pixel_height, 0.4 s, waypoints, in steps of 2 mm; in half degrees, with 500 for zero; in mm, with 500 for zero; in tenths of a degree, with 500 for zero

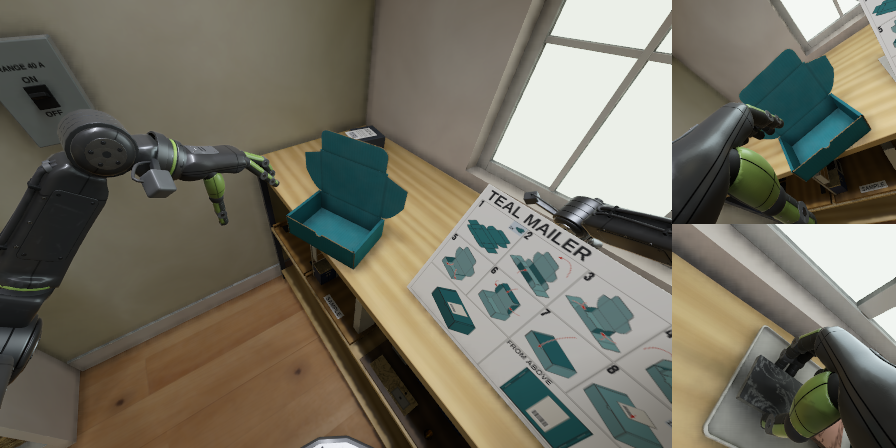R 572 547 441, 4 100 -2, 89 -2 46, 49, tips 14 10 124, 24 74 125, 6 74 126, -10 40 60, -21 40 54. L -164 314 389, 19 97 18, -70 26 -67, 96, tips 15 12 123, 21 -106 124, 4 -106 125, -12 -107 122, -27 -101 104. Base. Camera 1439, 0 70 72, 100 0 0

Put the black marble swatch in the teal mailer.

R554227491501482499486t500510499i500496499m500495499r500501497l500502497 L247198563500500500500t500500500i500500499m500500500r500500500l499497498 B500500500
